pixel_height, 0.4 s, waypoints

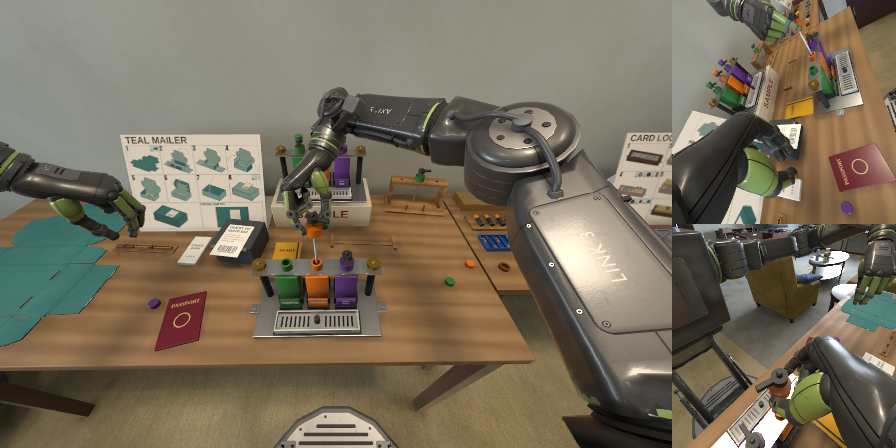R -42 285 302, 22 81 -54, -92 -1 -39, 13, tips 15 27 124, 15 67 125, 7 45 63, -10 42 56, -22 42 51. L -396 293 294, 0 100 0, -88 1 -47, 14, tips 15 -32 124, 23 -61 126, 7 -61 125, -10 -40 66, -21 -39 59. Base. Head 0 43. Camera 531, 0 68 73, 100 0 0

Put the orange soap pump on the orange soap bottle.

R313241201500500500487t502527490i504473490m500500500r500500500l501499501 L121230237500500500501t500500500i500499500m500499499r500500500l500500500 B500500500 E500500
